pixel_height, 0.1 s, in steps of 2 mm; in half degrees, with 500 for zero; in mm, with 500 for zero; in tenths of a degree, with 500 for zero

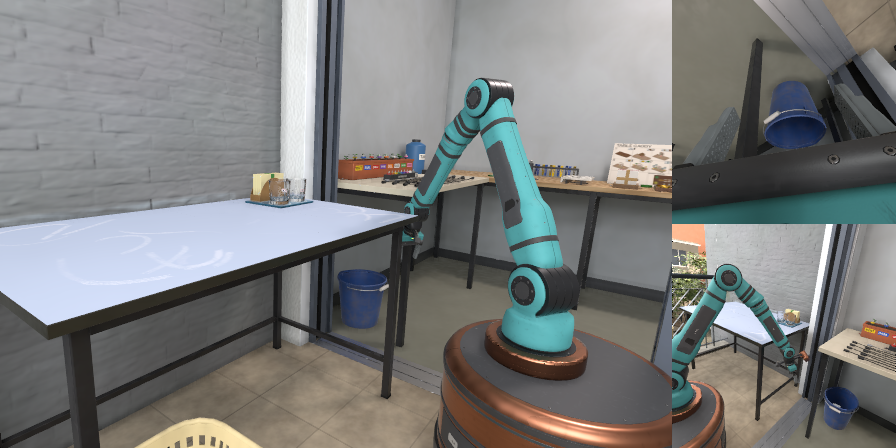R 320 491 1715, -11 95 29, -93 0 -37, 101. Base. Camera 1015, 1 20 98, 100 -4 0

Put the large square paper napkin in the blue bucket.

done
